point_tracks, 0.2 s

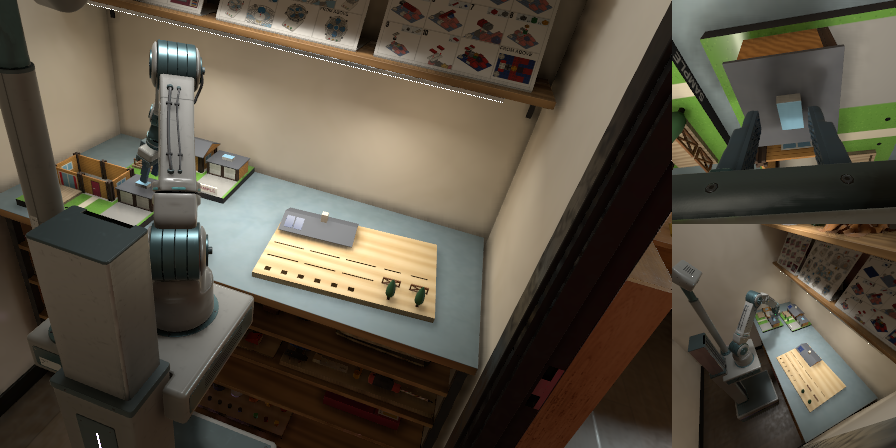R -573 -150 1406, -43 68 59, -34 49 -81, 41. Base. Camera 854, 15 -82 -55
0: (156.5, 143.7, 1.335)
1: (155.2, 170.3, 1.431)
2: (142.0, 178.3, 1.381)
base: (0.000, 0.000, 0.000)

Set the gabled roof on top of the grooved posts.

0: (172.0, 143.3, 1.328)
1: (171.5, 170.2, 1.425)
2: (156.9, 177.3, 1.378)
